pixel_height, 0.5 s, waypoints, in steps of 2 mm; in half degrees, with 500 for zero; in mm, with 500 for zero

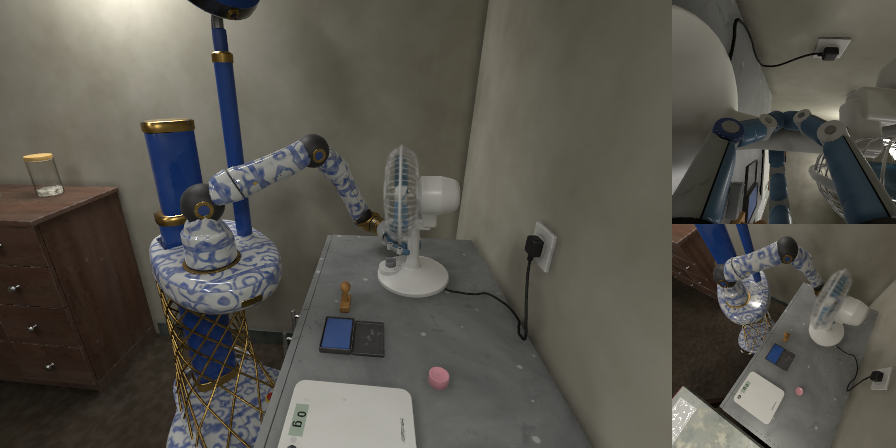R 231 446 897, 57 4 -82, -38 -87 -31, 17, tips 0 -6 145, 4 2 145, -38 12 146. Camera 1350, 0 38 92, 100 1 0

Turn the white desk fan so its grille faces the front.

R414247448500500500512t500529477i465480461m545484476
